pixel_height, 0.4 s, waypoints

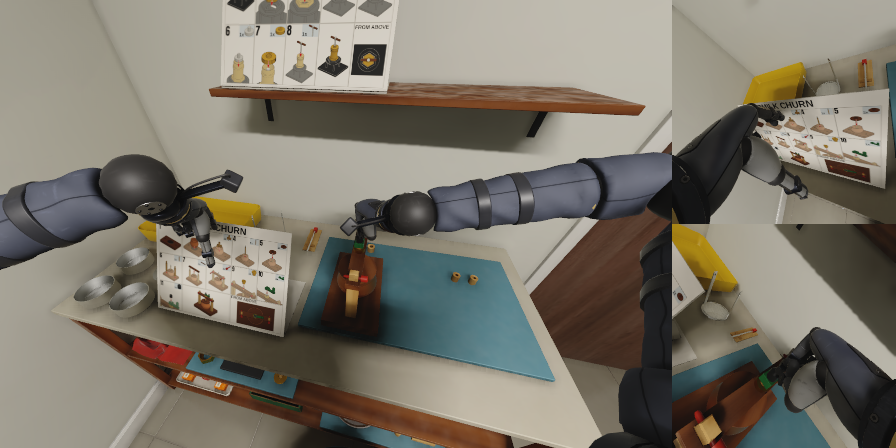R 65 377 433, -7 97 24, -30 -25 92, 0, tips 21 44 80, 17 49 125, 6 44 74, -10 40 66, -23 39 60. L -270 331 350, 0 100 0, 41 0 -91, 96, tips 15 13 123, 24 -106 124, 6 -106 125, -10 -40 66, -21 -39 59. Base. Camera 648, 0 63 78, 100 0 0

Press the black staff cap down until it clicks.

R361230277497500499500t500500500i500499499m500500500r500500500l500500500 L210241316500500500500t500500500i500501500m500500500r500500500l500500500 B500500500
